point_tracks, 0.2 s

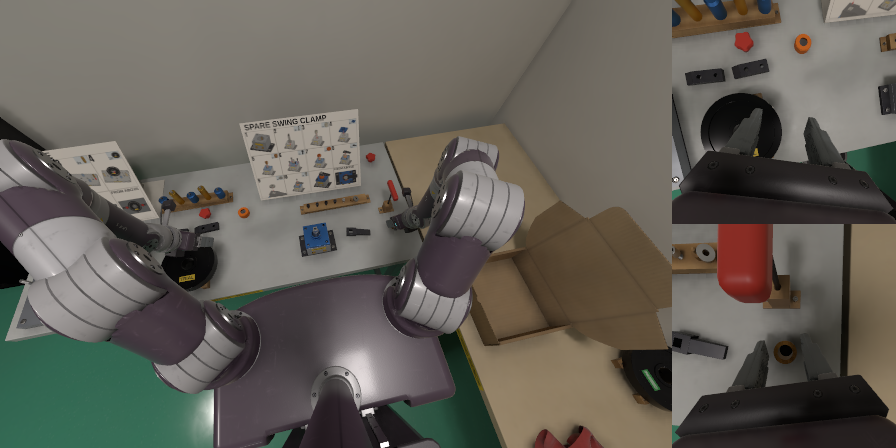R 225 -11 954, -16 7 99, 92 -34 17, 46. L -423 50 779, 6 9 99, 99 13 -7, 60. Base. Camera 881, 0 -46 -89
0: (408.9, 217.4, 0.835)
1: (386.9, 223.1, 0.948)
2: (402.4, 217.2, 0.959)
10: (170.4, 238.2, 0.660)
11: (210.3, 241.1, 0.777)
12: (185.7, 237.5, 0.782)
base: (0.000, 0.000, 0.000)

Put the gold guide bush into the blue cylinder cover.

0: (408.8, 217.4, 0.836)
1: (392.3, 221.1, 0.952)
2: (397.0, 219.3, 0.956)
10: (170.4, 238.1, 0.660)
11: (210.4, 241.1, 0.777)
12: (185.8, 237.5, 0.782)
